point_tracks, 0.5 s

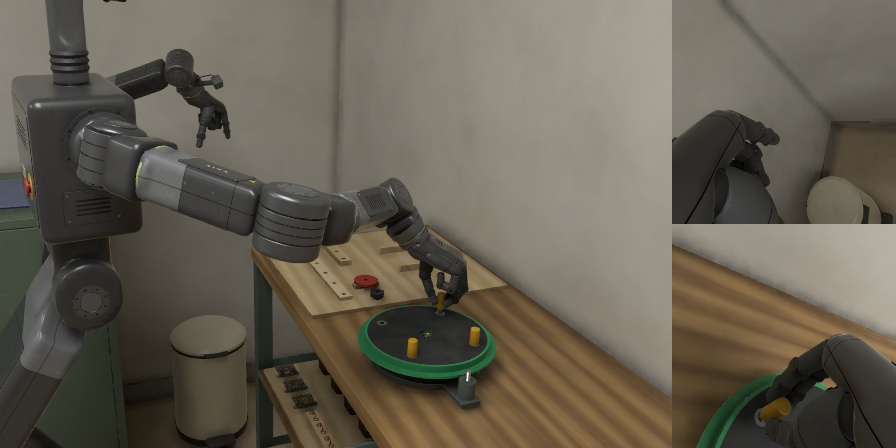R 196 138 1312, 1 92 39, 100 1 -5, 8, tips 14 34 125, 24 58 126, 7 56 125, -10 42 59, -22 40 54. L -323 -225 1865, -2 94 35, -49 29 -82, 72, tips 15 12 123, 16 -106 124, 6 -44 74, -10 -40 66, -21 -39 59. Base. Camera 668, 3 -94 -35
0: (443.4, 238.2, 1.265)
1: (432.7, 297.1, 1.312)
2: (447.8, 297.3, 1.311)
3: (0.014, 0.034, 0.125)
4: (0.024, 0.058, 0.126)
5: (0.007, 0.056, 0.125)
6: (-0.010, 0.042, 0.059)
7: (-0.022, 0.040, 0.054)
10: (211.3, 92.4, 1.824)
11: (201.8, 141.3, 1.828)
12: (223.7, 134.6, 1.903)
13: (0.015, 0.012, 0.123)
14: (0.016, -0.106, 0.124)
15: (0.006, -0.044, 0.074)
16: (-0.010, -0.040, 0.066)
17: (-0.021, -0.039, 0.059)
base: (0.000, 0.000, 0.000)

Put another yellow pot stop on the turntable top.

0: (442.9, 244.0, 1.269)
1: (434.5, 302.5, 1.316)
2: (445.3, 302.7, 1.315)
3: (0.016, 0.041, 0.123)
4: (0.023, 0.053, 0.124)
7: (-0.021, 0.040, 0.054)
13: (0.015, 0.013, 0.123)
14: (0.015, -0.106, 0.123)
